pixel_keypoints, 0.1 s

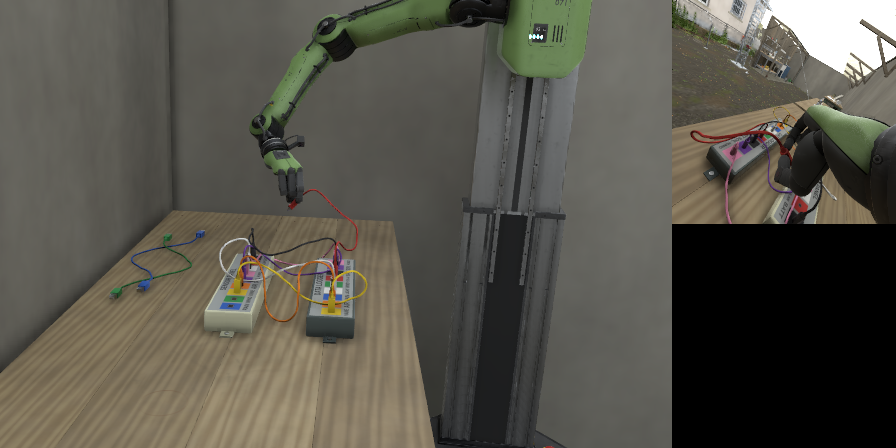R -92 -42 1545, 15 99 1, 32 -4 -95, 2, tips 17 35 107, 18 59 108, 7 45 62, -10 43 55. Base. Camera 543, 4 -96 -27

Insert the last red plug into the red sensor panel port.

R443396492453474490454474494t501509495i501492496m500500500r500499500 B500500500
